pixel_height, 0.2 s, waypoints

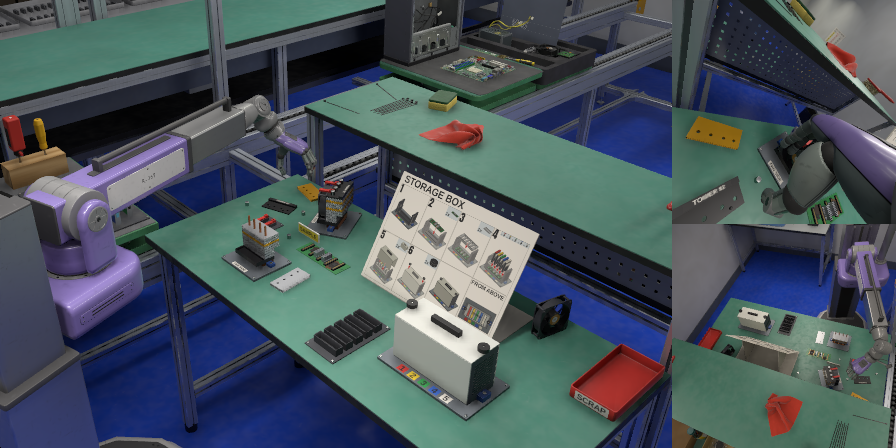R -115 1027 2008, 0 100 -5, 100 0 7, 60, tips 15 9 122, 21 85 123, 4 83 123, -13 84 119, -28 87 105. Base. Camera 1165, 0 52 86, 100 0 0

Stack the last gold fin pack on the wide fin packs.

R302166126503481500495t500504500i500499500m500500500r500500500l500501500 B500500500
